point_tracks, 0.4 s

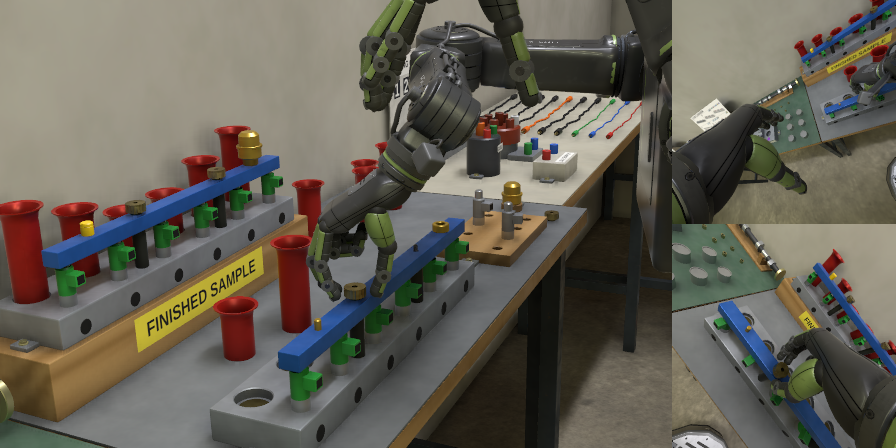R 23 72 1051, 5 95 30, -100 2 9, 32, tips 15 23 124, 24 71 126, 7 70 125, -10 40 66, -21 38 59. L 93 -105 719, 4 95 31, 97 3 -24, 96, tips 15 12 123, 21 -106 124, 4 -106 125, -13 -107 122, -28 -104 102. Base. Camera 519, -4 -95 -30
0: (350.0, 185.1, 1.015)
1: (377.1, 284.9, 1.049)
2: (332.1, 285.6, 1.054)
3: (0.015, 0.023, 0.124)
4: (0.024, 0.071, 0.126)
5: (0.007, 0.070, 0.125)
6: (-0.010, 0.040, 0.066)
7: (-0.021, 0.038, 0.059)
10: (452.1, -68.5, 0.682)
11: (527.7, 90.4, 0.705)
12: (380.8, 90.9, 0.733)
13: (0.015, 0.012, 0.123)
14: (0.021, -0.106, 0.124)
15: (0.004, -0.106, 0.125)
16: (-0.013, -0.107, 0.122)
17: (-0.028, -0.104, 0.102)
base: (0.000, 0.000, 0.000)

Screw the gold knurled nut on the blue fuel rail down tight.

0: (350.0, 184.3, 1.016)
1: (370.6, 278.0, 1.069)
2: (338.4, 290.9, 1.035)
7: (-0.021, 0.039, 0.059)
10: (452.3, -69.0, 0.682)
11: (527.9, 90.1, 0.705)
12: (380.9, 90.5, 0.732)
